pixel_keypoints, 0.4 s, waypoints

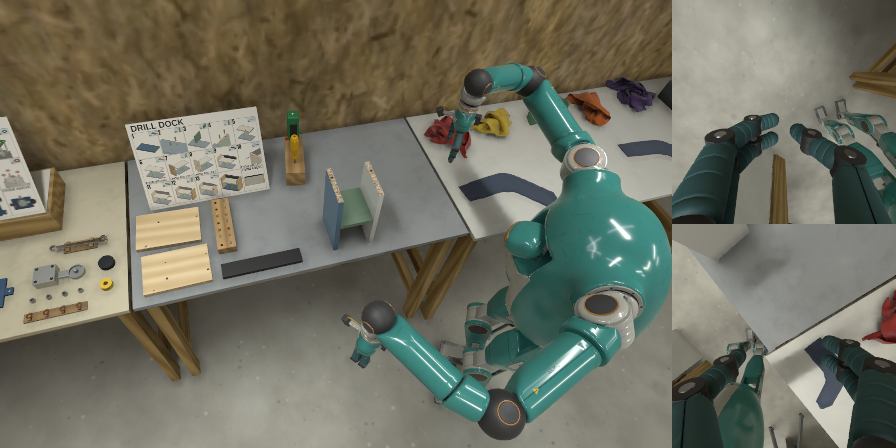R 364 -242 1343, -7 58 81, 23 -78 58, 84, tips 0 -51 146, 12 49 147, -12 50 147. L 80 332 1112, -4 57 82, 60 -64 47, 12, tips 0 15 145, 12 -13 146, -12 -14 147. Base. Camera 1235, 7 -58 -81

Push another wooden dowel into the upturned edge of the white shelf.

R627338500614402498616366502t500500500i500500500m500500500 L533668501531685501522703497t500500500i500500500m500499500 B500500500
